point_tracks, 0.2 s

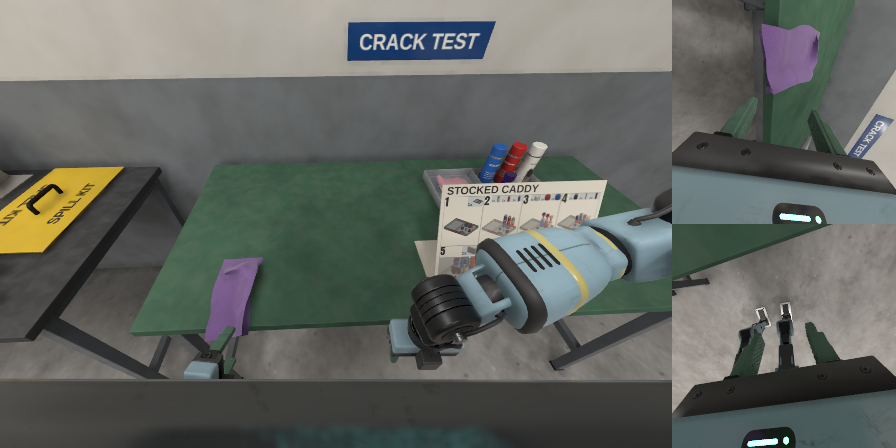R 148 260 499, 0 69 72, 100 0 1, 58. L -231 269 546, 3 -27 96, 9 -96 -27, 72. Base. Head 0 46. Camera 642, 0 -70 -72
0: (426.0, 331.3, 0.412)
1: (390.2, 354.7, 0.499)
2: (429.7, 354.4, 0.499)
10: (197.7, 399.3, 0.431)
11: (227.6, 329.2, 0.534)
12: (228.7, 364.3, 0.559)
base: (0.000, 0.000, 0.000)
head: (0.002, 0.799)

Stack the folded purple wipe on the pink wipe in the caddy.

0: (425.9, 331.4, 0.412)
1: (390.2, 354.8, 0.499)
2: (429.6, 354.5, 0.499)
10: (194.1, 409.3, 0.437)
11: (218.1, 334.7, 0.532)
12: (224.6, 366.5, 0.566)
head: (0.000, 0.799)
